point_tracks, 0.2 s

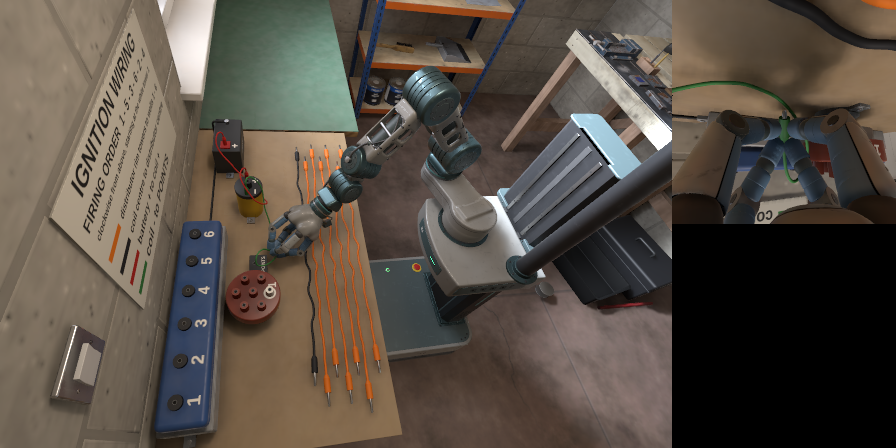R -166 69 931, -73 64 24, 6 41 -91, 11, tips 0 -17 157, 18 0 157, 0 13 157, -12 0 156. Base. Camera 1715, 14 -54 -83
0: (305.7, 219.9, 0.902)
1: (275.5, 245.2, 0.945)
2: (274.3, 250.5, 0.916)
3: (0.000, -0.017, 0.157)
4: (0.018, 0.000, 0.157)
5: (0.000, 0.013, 0.157)
6: (-0.012, 0.000, 0.156)
base: (0.000, 0.000, 0.000)

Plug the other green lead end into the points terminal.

0: (303.3, 220.7, 0.898)
1: (272.8, 247.0, 0.936)
2: (272.0, 250.5, 0.917)
3: (0.000, -0.014, 0.155)
4: (0.012, 0.000, 0.154)
5: (0.000, 0.007, 0.153)
6: (-0.006, 0.000, 0.153)
